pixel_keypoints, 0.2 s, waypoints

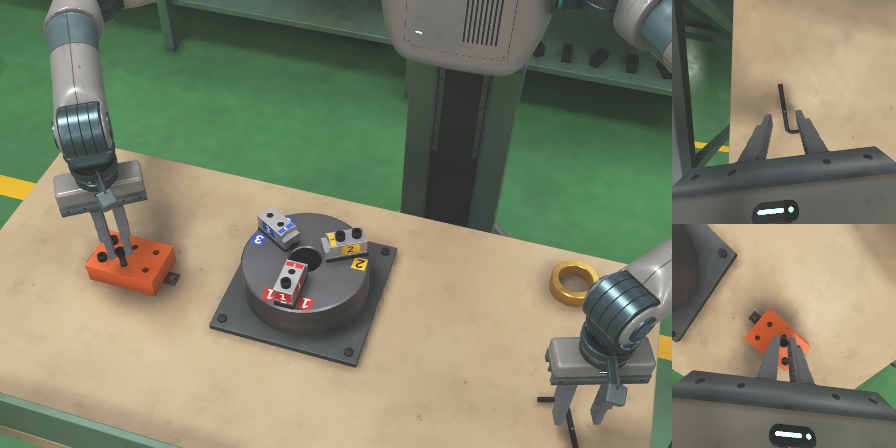R -357 39 1384, 1 67 75, -96 22 -19, 16. L 349 274 1217, 1 67 75, -100 2 0, 44. Base. Camera 1137, -1 -67 -75

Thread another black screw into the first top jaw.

R270416459292495461279499463 L757715500717782500761780500 B500500500
